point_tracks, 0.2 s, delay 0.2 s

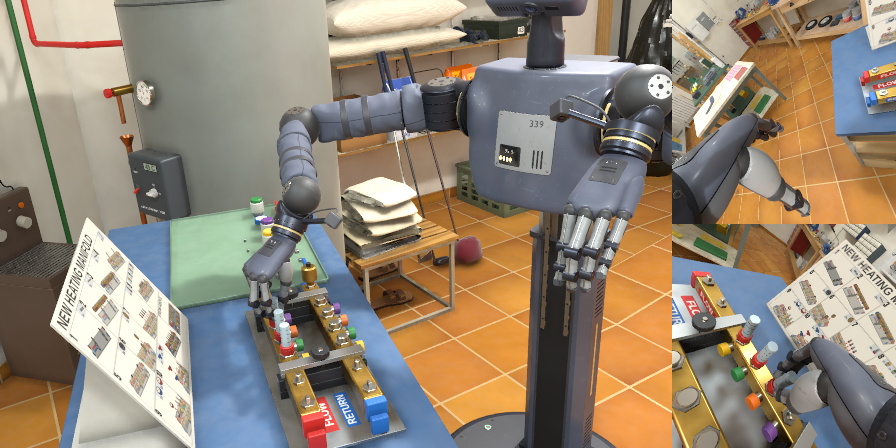R -113 161 1190, 7 95 32, -69 27 -67, 8, tips 14 36 124, 24 58 126, 6 59 125, -10 43 56, -22 41 51. L 319 47 816, 8 92 38, 70 -32 64, 96, tips 15 12 123, 21 -106 124, 4 -106 125, -13 -107 122, -28 -104 102. Base. Camera 682, -8 -92 -38
0: (267.8, 249.6, 1.152)
1: (279.9, 306.9, 1.199)
2: (268.7, 312.4, 1.181)
3: (0.014, 0.036, 0.124)
4: (0.024, 0.058, 0.126)
5: (0.006, 0.059, 0.125)
6: (-0.010, 0.043, 0.056)
7: (-0.022, 0.041, 0.051)
10: (591.5, 170.4, 0.771)
11: (603.9, 244.5, 0.854)
12: (563.3, 277.0, 0.779)
13: (0.015, 0.012, 0.123)
14: (0.021, -0.106, 0.124)
15: (0.004, -0.106, 0.125)
16: (-0.013, -0.107, 0.122)
17: (-0.028, -0.104, 0.102)
base: (0.000, 0.000, 0.000)

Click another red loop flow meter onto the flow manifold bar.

0: (267.6, 249.5, 1.151)
1: (280.3, 306.6, 1.199)
2: (268.4, 312.4, 1.180)
3: (0.014, 0.034, 0.124)
4: (0.024, 0.060, 0.126)
5: (0.006, 0.060, 0.125)
7: (-0.021, 0.041, 0.051)
10: (591.4, 170.0, 0.771)
11: (603.8, 244.2, 0.853)
12: (563.1, 276.6, 0.779)
base: (0.000, 0.000, -0.001)
